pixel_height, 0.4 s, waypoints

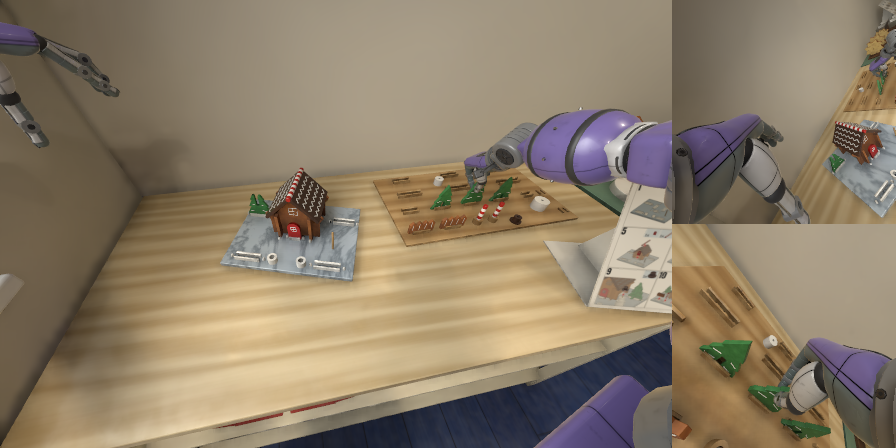R 407 436 583, 33 94 7, -20 0 98, 0, tips 15 38 124, 17 56 125, 6 44 70, -10 40 62. L -376 139 364, 11 97 24, -40 26 -88, 96, tips 15 12 123, 21 -106 124, 4 -106 125, -13 -107 122. Base. Camera 513, 0 71 70, 100 0 0

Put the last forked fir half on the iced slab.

R478164152500502500500t501510496i501490496m500500495r500501496 L074111374 B500500500
